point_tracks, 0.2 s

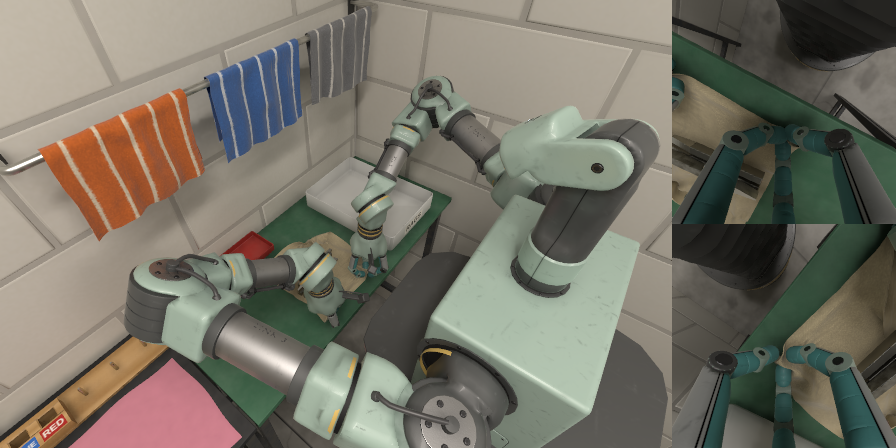R 80 127 969, 0 73 69, -88 -33 35, 10, tips 0 -15 144, 11 5 144, -11 5 144. L -10 215 885, 15 56 81, 30 76 -58, 0, tips 0 9 143, 4 -2 141, -6 -5 143. Base. Camera 1625, -3 -70 -72
0: (367.8, 239.1, 0.886)
1: (370.0, 272.3, 0.963)
2: (359.9, 268.1, 0.974)
3: (0.000, -0.015, 0.144)
4: (0.011, 0.005, 0.144)
5: (-0.011, 0.005, 0.144)
10: (322.1, 290.4, 0.788)
11: (332.3, 314.2, 0.879)
12: (329.9, 306.9, 0.891)
13: (0.000, 0.009, 0.143)
14: (0.004, -0.002, 0.141)
15: (-0.006, -0.005, 0.143)
base: (0.000, 0.000, 0.000)

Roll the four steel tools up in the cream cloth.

0: (367.8, 239.1, 0.886)
1: (374.1, 274.0, 0.959)
2: (355.9, 266.5, 0.978)
3: (0.000, -0.024, 0.147)
4: (0.022, 0.012, 0.148)
5: (-0.021, 0.012, 0.147)
10: (322.2, 290.5, 0.787)
11: (334.0, 319.6, 0.871)
12: (328.3, 301.9, 0.899)
13: (0.000, -0.016, 0.126)
14: (-0.022, 0.012, 0.117)
15: (0.023, 0.014, 0.114)
